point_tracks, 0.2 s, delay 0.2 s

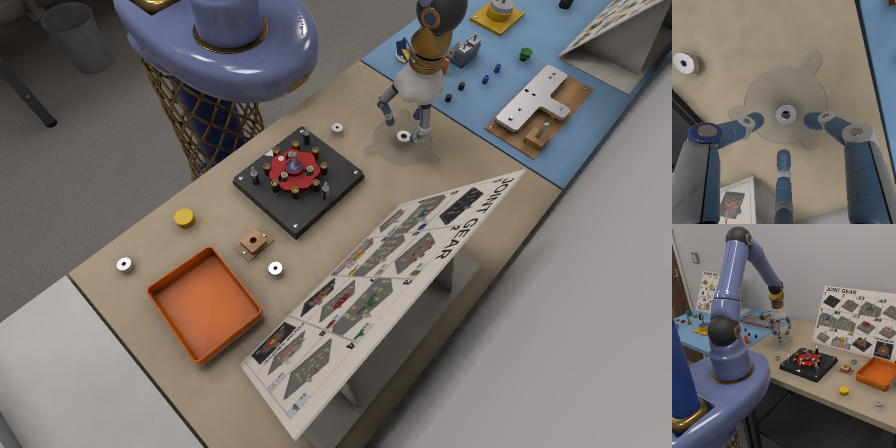R 149 -209 801, -4 46 89, 98 20 -6, 53, tips 0 -34 146, 29 17 147, -30 17 147. Base. Camera 1517, 3 -47 -88
0: (420.3, 76.0, 0.695)
1: (389.5, 119.1, 0.804)
2: (424.2, 125.4, 0.799)
3: (0.000, -0.034, 0.146)
4: (0.029, 0.017, 0.147)
5: (-0.030, 0.017, 0.147)
base: (0.000, 0.000, 0.000)

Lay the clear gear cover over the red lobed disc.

0: (418.7, 79.5, 0.706)
1: (390.9, 122.2, 0.815)
2: (420.9, 127.5, 0.810)
3: (0.000, -0.030, 0.146)
4: (0.024, 0.014, 0.146)
5: (-0.024, 0.014, 0.146)
